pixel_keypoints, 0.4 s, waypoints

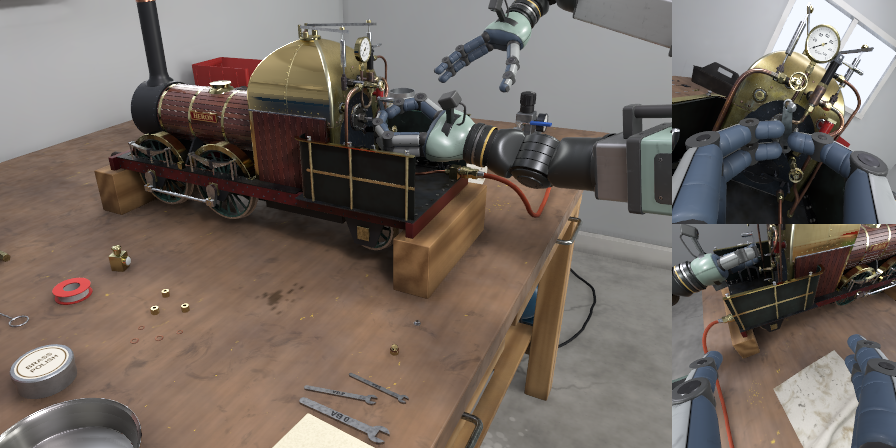R 253 -270 1062, -62 77 -16, -61 -34 71, 126, tips 0 -75 146, 12 74 147, -12 74 147. L 68 -165 883, -85 -33 42, 51 -72 47, 3, tips 0 12 129, 12 -8 130, -12 -9 131. Camera 463, -4 -90 -44

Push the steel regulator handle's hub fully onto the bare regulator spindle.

R672213500 L612367504543331502537343505t500489493i500505498m500511493
